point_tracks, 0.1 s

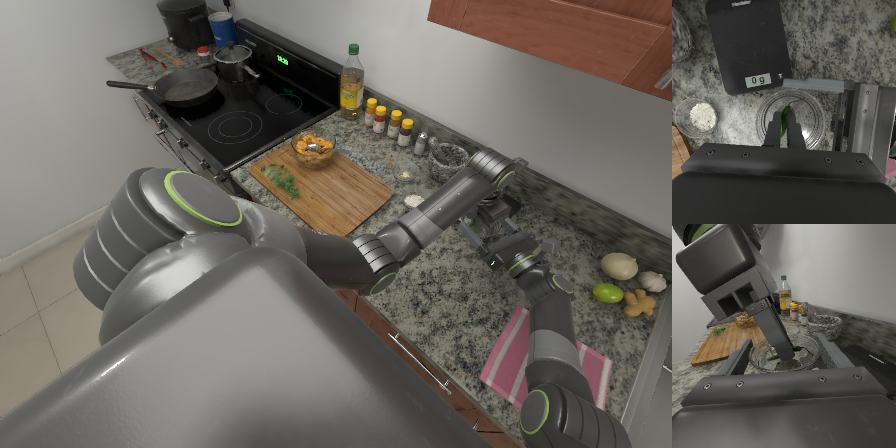R 358 -10 700, -41 -74 53, 91 -34 24, 90. L 356 -11 708, 32 43 84, 42 74 -53, 8. Camera 1631, 0 -58 -81
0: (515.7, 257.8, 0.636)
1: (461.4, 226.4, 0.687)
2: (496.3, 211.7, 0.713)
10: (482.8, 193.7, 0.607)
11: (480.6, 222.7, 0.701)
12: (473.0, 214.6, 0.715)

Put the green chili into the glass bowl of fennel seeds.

0: (515.8, 257.8, 0.636)
1: (463.0, 225.7, 0.688)
2: (494.9, 212.3, 0.712)
10: (482.1, 194.0, 0.608)
11: (479.7, 222.5, 0.702)
12: (472.7, 215.0, 0.716)
